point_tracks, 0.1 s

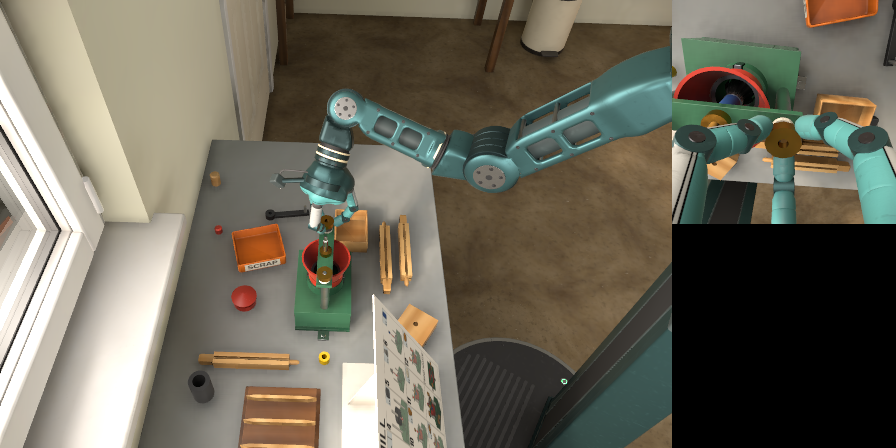R -20 -7 1094, -4 63 78, 42 -69 58, 23, tips 0 -19 152, 17 10 152, -18 11 152. Base. Camera 1042, 3 -63 -78
0: (326.8, 177.9, 1.000)
1: (320.1, 227.2, 1.081)
2: (329.6, 212.2, 1.106)
3: (0.000, -0.019, 0.152)
4: (0.017, 0.010, 0.152)
5: (-0.018, 0.011, 0.152)
base: (0.000, 0.000, 0.000)

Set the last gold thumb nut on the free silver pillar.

0: (326.8, 177.8, 1.000)
1: (321.8, 224.6, 1.085)
2: (328.1, 214.6, 1.102)
3: (0.000, -0.011, 0.148)
4: (0.005, 0.005, 0.147)
5: (-0.008, 0.003, 0.146)
